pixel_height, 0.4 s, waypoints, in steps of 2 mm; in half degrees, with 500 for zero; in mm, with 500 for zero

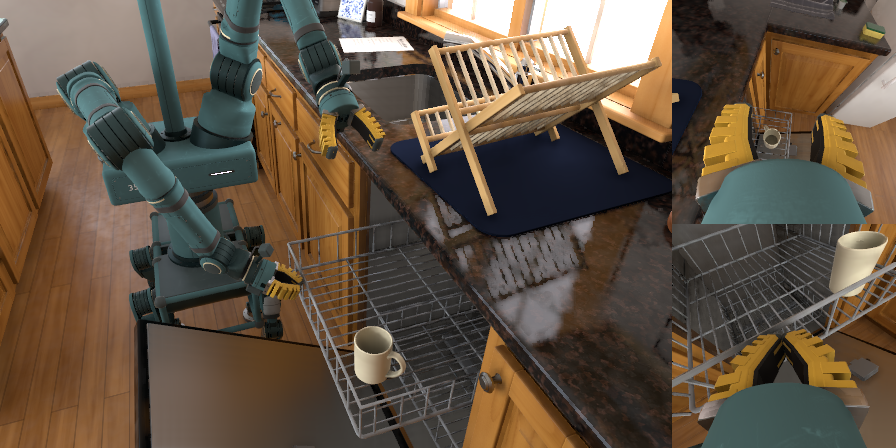R -103 783 883, 90 43 -10, -11 0 -99, 0. L 28 376 794, 31 50 -81, -93 0 -36, 61. Camera 1448, -1 56 83, 100 1 0

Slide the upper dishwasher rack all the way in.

R326280333 L353145536500500500499
